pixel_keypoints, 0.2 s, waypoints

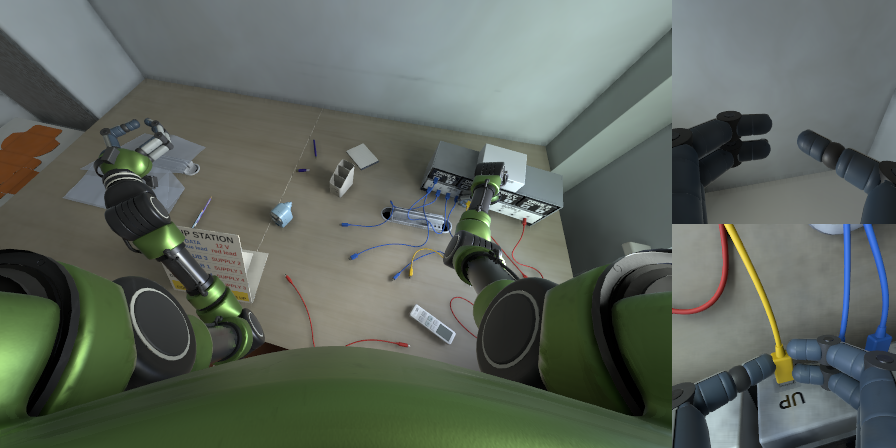R 553 -78 950, -6 24 97, -87 -48 6, 10, tips 0 -15 129, 12 11 130, -12 13 131. L -433 -232 509, 9 -94 33, -99 -12 -6, 20, tips 0 19 129, 12 -18 130, -12 -18 130. Base. Head 0 62. Camera 1594, -1 -46 -89

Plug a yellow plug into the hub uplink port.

R648453503630471503627468502t500512494i500486490m500490495 L289414501t500500500i500500500m500500500 B500500500 E500500
